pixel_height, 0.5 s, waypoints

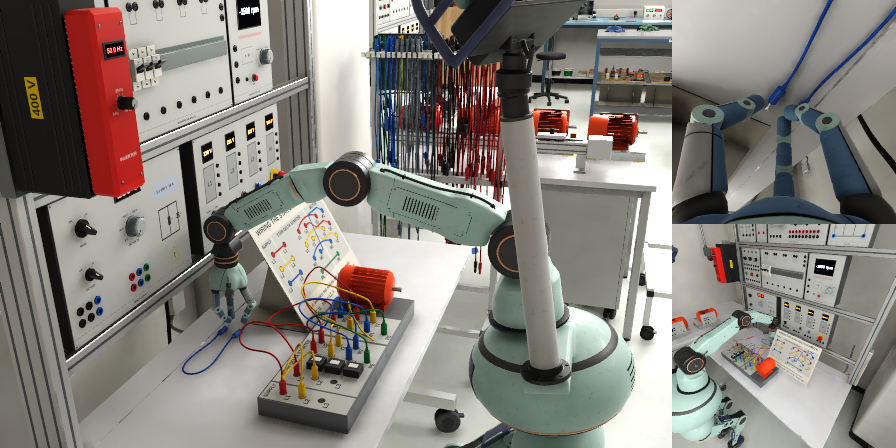R -288 823 1516, -2 100 5, -94 -3 33, 19, tips 0 -34 146, 7 4 146, -8 5 147. Base. Camera 881, -1 36 93, 100 3 0

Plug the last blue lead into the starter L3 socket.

R229332014500500500499t500500500i500500501m500500500 B500500500
